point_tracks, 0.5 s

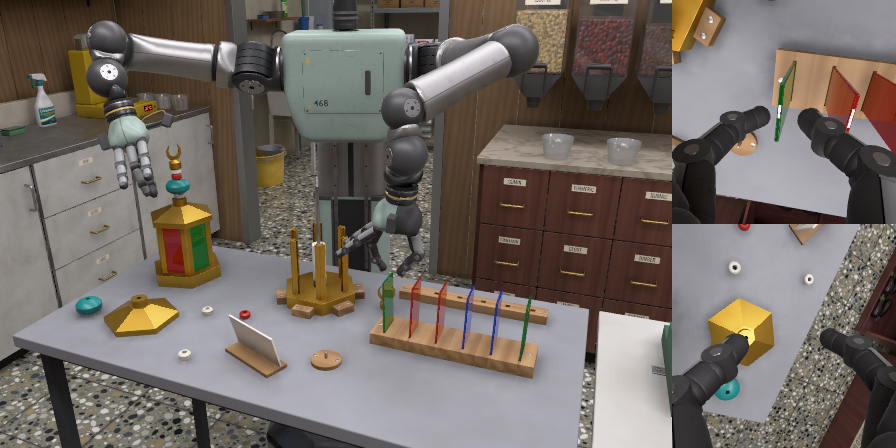R -376 -71 1193, 34 94 5, 12 1 -99, 53, tips 0 -36 145, 23 103 129, 0 35 147, -23 103 129. L 109 82 1159, -6 87 49, 92 24 -31, 20, tips 0 20 145, 23 -103 129, 0 -18 146, -23 -103 129. Base. Camera 1489, -2 -93 -36
0: (126.4, 131.0, 1.187)
1: (151.0, 188.6, 1.229)
2: (143.9, 186.6, 1.157)
3: (0.000, -0.036, 0.145)
4: (0.023, 0.103, 0.129)
5: (0.000, 0.035, 0.147)
6: (-0.023, 0.103, 0.129)
10: (397.9, 210.7, 1.100)
11: (400.8, 267.6, 1.153)
12: (381.3, 262.4, 1.165)
13: (0.000, 0.020, 0.145)
14: (0.023, -0.103, 0.129)
15: (0.000, -0.018, 0.146)
16: (-0.023, -0.103, 0.129)
base: (0.000, 0.000, 0.000)

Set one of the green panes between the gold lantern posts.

0: (126.4, 131.2, 1.187)
1: (151.0, 188.8, 1.229)
2: (143.9, 186.8, 1.156)
4: (0.023, 0.102, 0.129)
5: (0.000, 0.034, 0.147)
6: (-0.023, 0.102, 0.129)
10: (395.0, 223.2, 1.113)
11: (394.4, 278.0, 1.168)
12: (382.4, 274.6, 1.175)
13: (0.000, 0.011, 0.145)
15: (0.000, -0.011, 0.146)
